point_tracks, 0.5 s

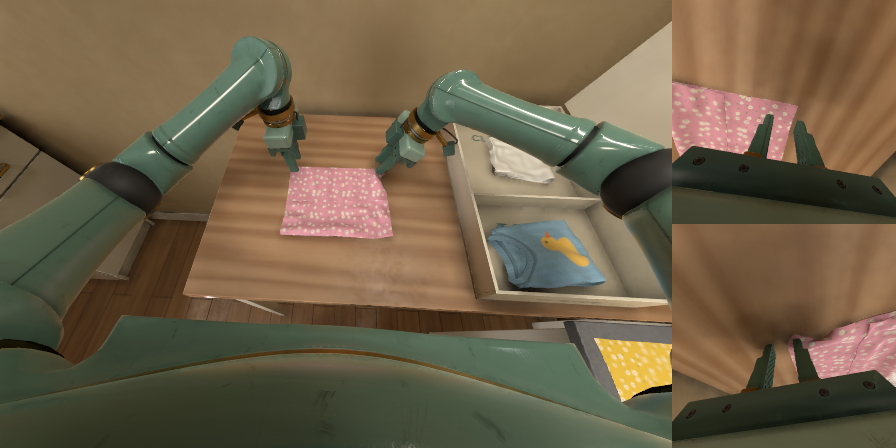R 114 -153 570, -43 34 83, -7 91 -41, 26. L -100 -153 543, 8 45 89, 6 -89 45, 30. Base. Head 3 64. Camera 459, 0 -45 -90
0: (414.3, 130.6, 0.470)
1: (379.9, 155.9, 0.579)
2: (380.1, 170.4, 0.560)
10: (278.7, 116.8, 0.436)
11: (295.2, 152.2, 0.554)
12: (292.4, 167.9, 0.532)
base: (0.000, 0.000, 0.000)
head: (0.057, 1.109)

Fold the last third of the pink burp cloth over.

0: (412.2, 125.6, 0.463)
1: (380.7, 153.6, 0.575)
2: (381.1, 168.0, 0.556)
10: (279.3, 116.9, 0.441)
11: (295.6, 152.1, 0.558)
12: (292.8, 167.7, 0.536)
